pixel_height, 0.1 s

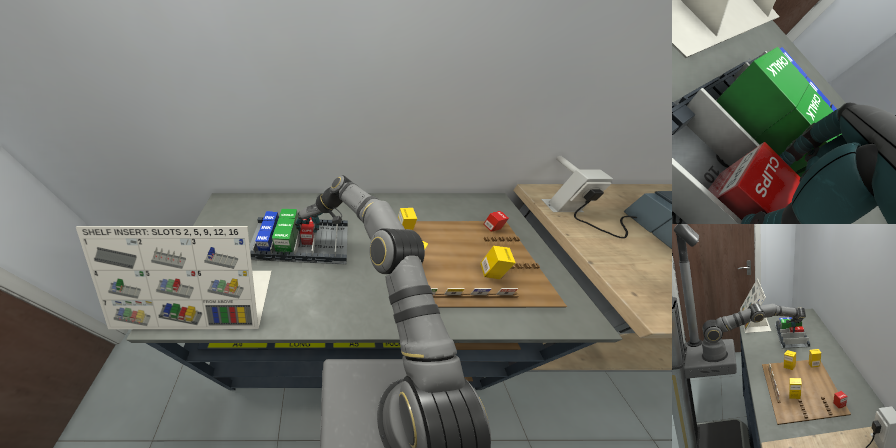R -103 614 569, -12 99 0, -99 -12 4, 28, tips 13 11 105, 12 66 105, 6 37 57. Base. Head 0 46. Camera 681, 0 72 70, 100 0 0

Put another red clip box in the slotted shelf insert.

R306228068500500500484t500504500i501496500m500500505 B500500500
